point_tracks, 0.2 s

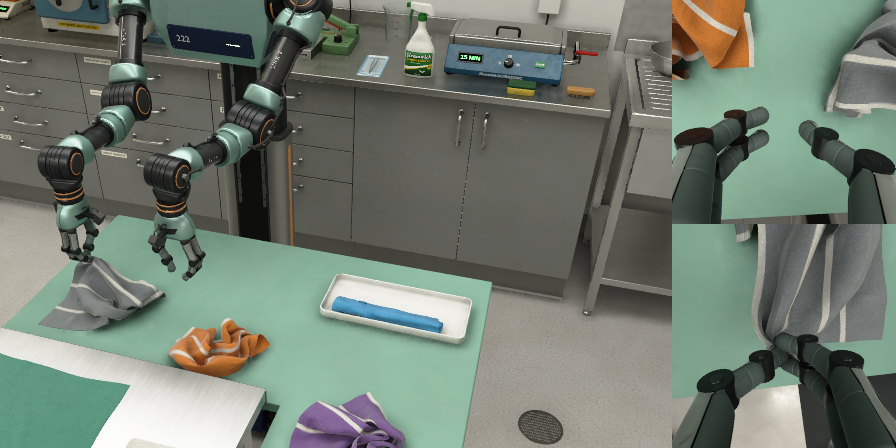R -564 70 1598, 2 84 54, -37 50 -78, 0, tips 0 -6 145, 12 1 145, -12 3 147. L -334 95 1523, -2 83 55, -92 -24 33, 26, tips 0 22 145, 12 -21 146, -12 -21 147. Base. Camera 1884, 1 -84 -55
0: (72.3, 208.6, 1.534)
1: (86.8, 251.8, 1.606)
2: (81.0, 256.6, 1.590)
3: (0.000, -0.006, 0.145)
4: (0.012, 0.001, 0.145)
5: (-0.012, 0.003, 0.147)
10: (172.9, 220.6, 1.457)
11: (169.9, 264.7, 1.531)
12: (188.0, 270.2, 1.516)
13: (0.000, 0.022, 0.145)
14: (0.012, -0.021, 0.146)
15: (-0.012, -0.021, 0.147)
base: (0.000, 0.000, 0.000)

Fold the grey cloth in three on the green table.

0: (71.3, 208.2, 1.535)
1: (85.9, 251.4, 1.607)
2: (80.2, 256.2, 1.592)
3: (0.000, 0.019, 0.129)
4: (0.012, -0.015, 0.136)
5: (-0.012, -0.018, 0.135)
10: (171.6, 219.7, 1.458)
11: (168.8, 263.8, 1.532)
12: (186.9, 269.3, 1.517)
15: (-0.012, -0.021, 0.146)
base: (-0.009, -0.035, 0.000)
